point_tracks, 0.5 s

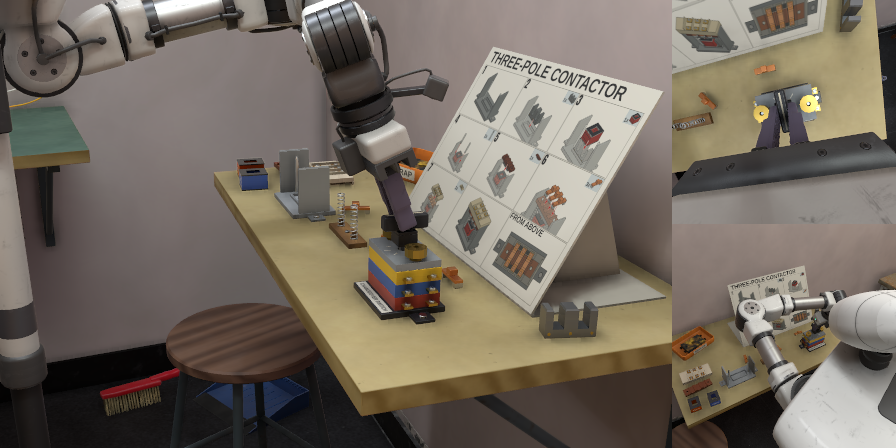R 77 -10 1008, 34 85 40, 30 31 -90, 13. Base. Camera 424, 0 -95 -32
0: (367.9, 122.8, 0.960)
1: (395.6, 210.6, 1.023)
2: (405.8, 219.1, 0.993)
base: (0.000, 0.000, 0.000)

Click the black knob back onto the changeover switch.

0: (370.7, 139.1, 0.967)
1: (396.2, 227.2, 1.027)
2: (404.2, 234.3, 1.004)
